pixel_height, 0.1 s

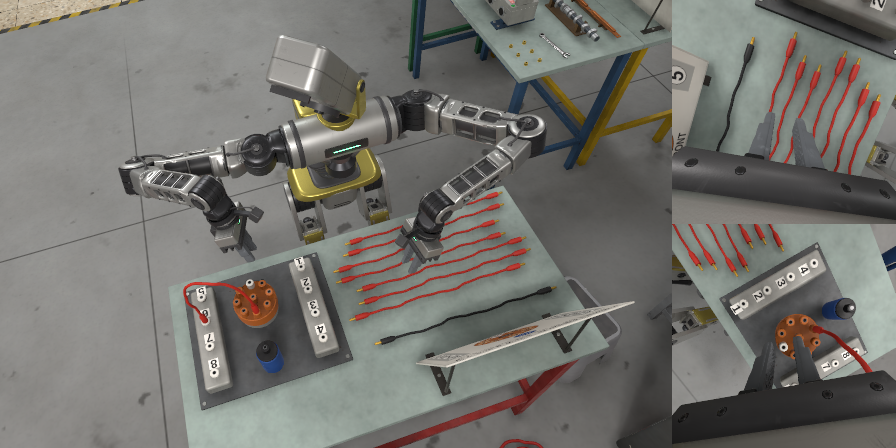R -276 1000 601, 25 96 -14, 1 -15 -99, 24. L 116 1111 615, -26 95 -18, -41 6 91, 24. Base. Camera 1275, -6 83 56, 100 7 0

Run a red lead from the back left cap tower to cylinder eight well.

R264254264501497511500 L426261154506501488500 B500500500
